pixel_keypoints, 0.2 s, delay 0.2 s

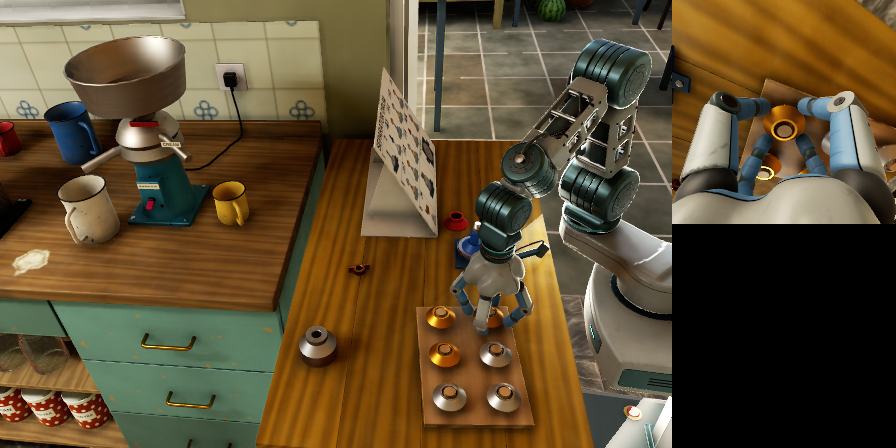R 298 175 1141, 7 77 63, -45 59 -67, 56, tips 0 -37 157, 38 0 157, 0 38 157, -38 0 157. Base. Camera 1769, -7 -77 -63

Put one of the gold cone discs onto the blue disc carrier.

R658529487656583483647613492t500505499i493500498m500492498r507500498 B500500500
